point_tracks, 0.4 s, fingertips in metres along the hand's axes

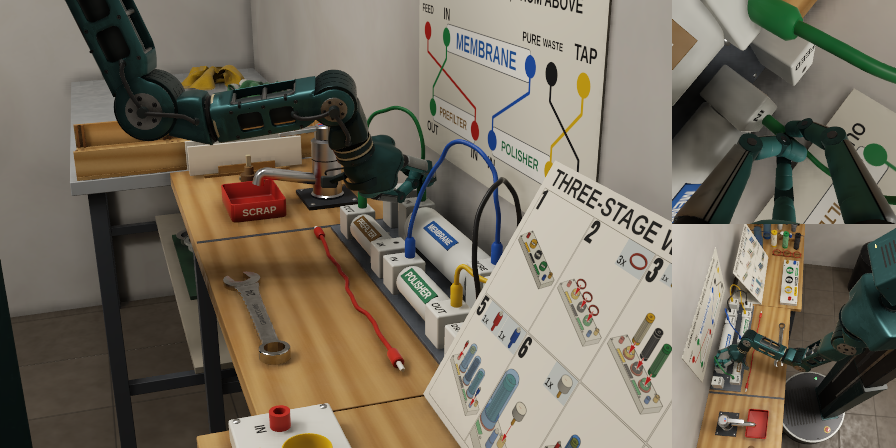R 136 -67 1432, 70 20 69, 31 -95 -4, 9, tips 0 18 127, 9 5 151, -9 5 150. Base. Camera 538, -3 -94 -34
0: (369.7, 163.4, 1.349)
1: (416.9, 190.1, 1.432)
2: (422.6, 172.9, 1.431)
3 thumb: (0.000, 0.018, 0.127)
4 index: (0.009, 0.005, 0.151)
5 middle: (-0.009, 0.005, 0.150)
base: (0.000, 0.000, 0.000)

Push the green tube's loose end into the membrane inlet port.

0: (368.3, 161.2, 1.347)
1: (414.3, 192.1, 1.431)
2: (422.8, 166.2, 1.429)
4 index: (0.020, 0.011, 0.150)
5 middle: (-0.020, 0.011, 0.149)
